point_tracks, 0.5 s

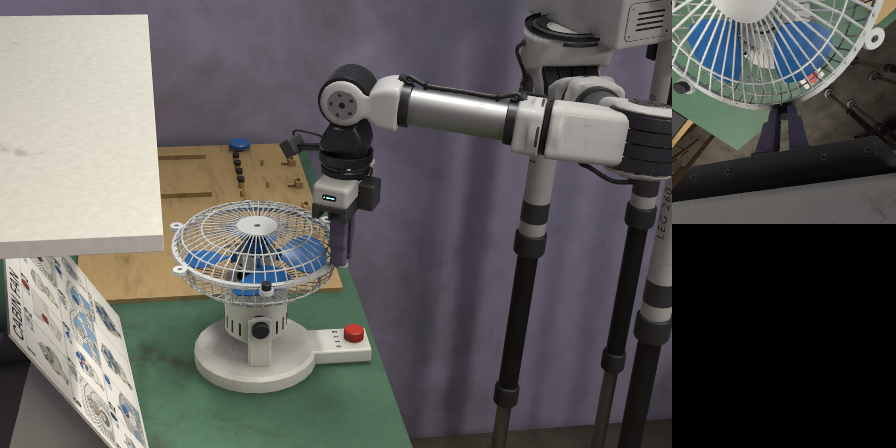R 7 38 1494, -4 88 47, 35 -42 84, 12. Base. Camera 930, 4 -89 -46
0: (344.2, 170.0, 1.438)
1: (336.2, 256.8, 1.481)
2: (344.4, 246.3, 1.507)
base: (0.000, 0.000, 0.000)

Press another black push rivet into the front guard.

0: (344.5, 168.9, 1.437)
1: (334.4, 258.1, 1.474)
2: (346.3, 242.6, 1.512)
